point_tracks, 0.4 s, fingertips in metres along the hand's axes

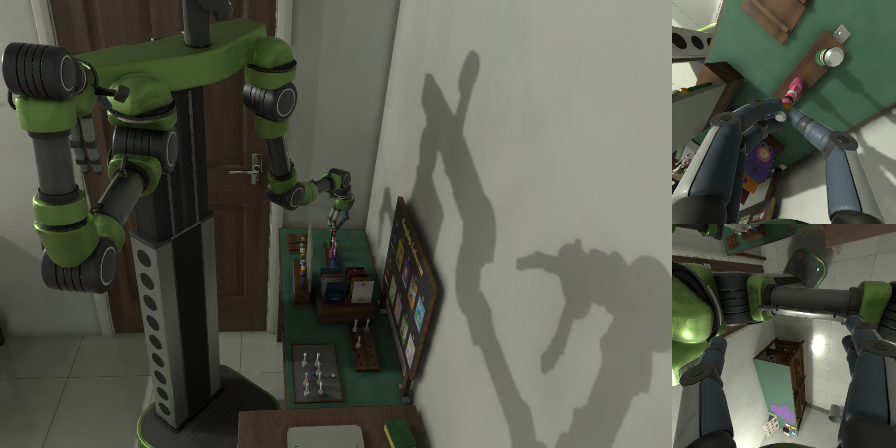R -434 -165 989, -7 50 86, 4 86 -50, 126, tips 0 -75 146, 12 74 147, -12 74 147. L 1 11 2249, -27 87 41, 72 -10 69, 2, tips 0 11 145, 12 -10 147, -12 -7 147. Base. Camera 2165, 9 -82 -56
0: (75.3, 85.8, 0.885)
1: (105.0, 103.0, 1.026)
2: (90.2, 165.5, 0.952)
3 thumb: (0.000, -0.075, 0.146)
4 index: (0.012, 0.074, 0.147)
5 middle: (-0.012, 0.074, 0.147)
10: (343.3, 199.9, 2.200)
11: (337.2, 225.3, 2.256)
12: (333.4, 225.8, 2.241)
13 thumb: (0.000, 0.011, 0.145)
14 index: (0.012, -0.010, 0.147)
15 middle: (-0.012, -0.007, 0.147)
base: (0.000, 0.000, 0.000)

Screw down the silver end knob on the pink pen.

0: (75.1, 85.9, 0.885)
1: (104.8, 103.0, 1.025)
2: (90.1, 165.5, 0.952)
10: (345.2, 202.5, 2.185)
11: (337.6, 226.5, 2.249)
12: (333.1, 225.5, 2.244)
13 thumb: (0.000, 0.005, 0.143)
14 index: (0.012, -0.005, 0.145)
15 middle: (-0.012, -0.004, 0.146)
